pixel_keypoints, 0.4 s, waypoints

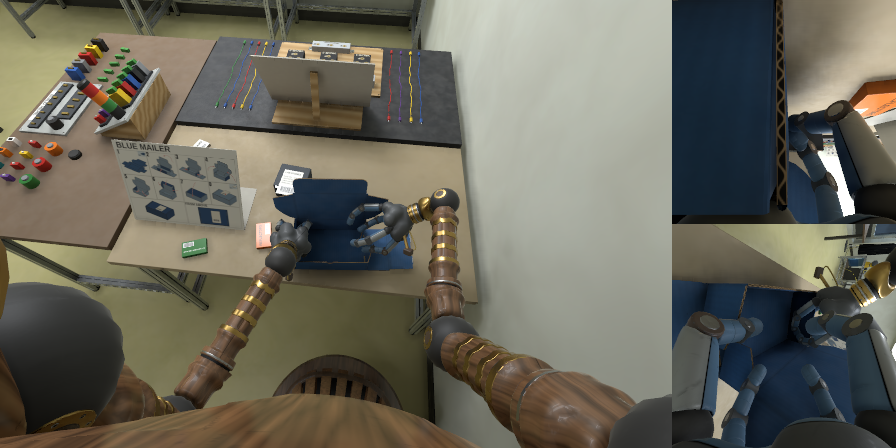R 76 36 1024, -84 35 42, -47 -85 -22, 83, tips 0 -51 179, 52 0 179, 0 51 179, -52 0 180. L -139 26 1113, 3 -27 96, -74 64 20, 11, tips 0 16 170, 11 -4 168, 1 -14 168, -12 6 168. Base. Camera 1020, 0 -50 -87

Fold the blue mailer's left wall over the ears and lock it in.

R556497506530538504514494504t500499500i500500500m500500500r481493502 L454521509458514509462507512t500489493i482505486m499519488r519493486 B500500500
